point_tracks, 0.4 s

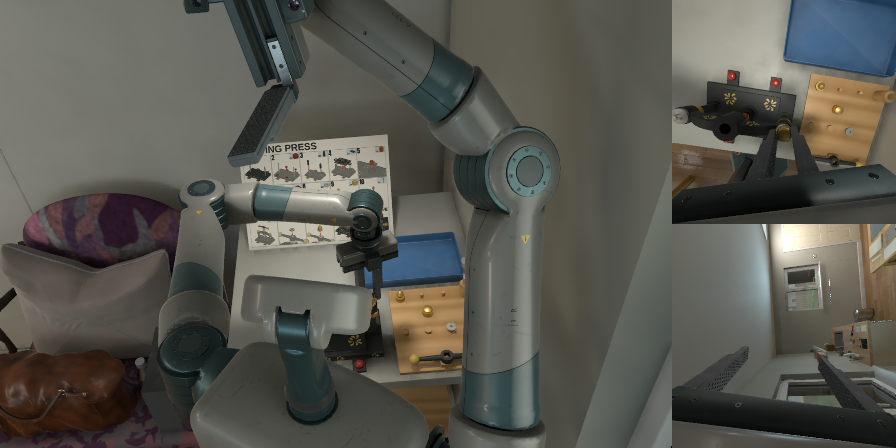R -90 -112 464, -16 60 -79, 29 79 54, 128. L 79 166 1487, 7 75 66, 94 -28 21, 25. Base. Camera 2119, -7 -75 -66
0: (253.9, 14.6, 0.559)
1: (167.6, -32.1, 0.425)
2: (248.0, 156.1, 0.504)
10: (366.5, 257.2, 1.409)
11: (377.6, 291.1, 1.492)
12: (359.6, 296.9, 1.483)
base: (0.000, 0.000, 0.000)

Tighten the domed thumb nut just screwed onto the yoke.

0: (254.0, 14.6, 0.559)
1: (167.8, -32.0, 0.424)
2: (248.2, 156.2, 0.504)
10: (366.2, 257.4, 1.409)
11: (379.5, 290.8, 1.493)
12: (357.0, 297.7, 1.482)
